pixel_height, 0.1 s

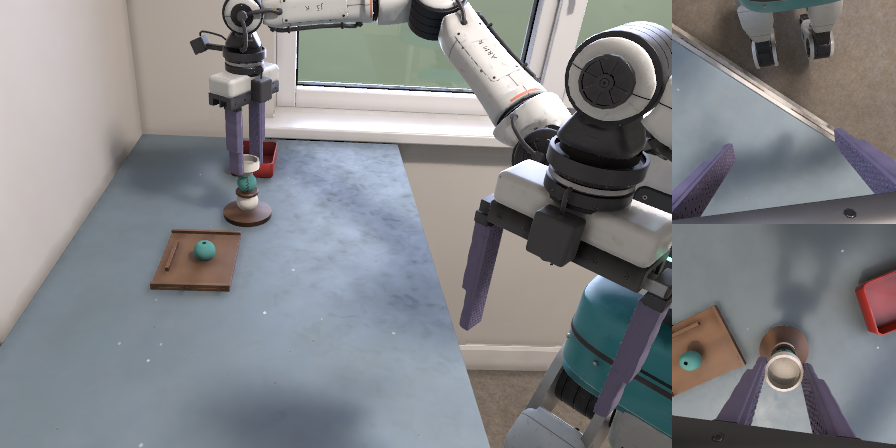R -134 445 947, 0 100 0, 51 0 86, 45. L 203 361 394, 0 100 0, 68 0 -73, 128. Base. Camera 555, 3 51 86, 100 -6 0

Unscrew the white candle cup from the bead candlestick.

R245165102500454500490 L533352193500500500500 B500500500
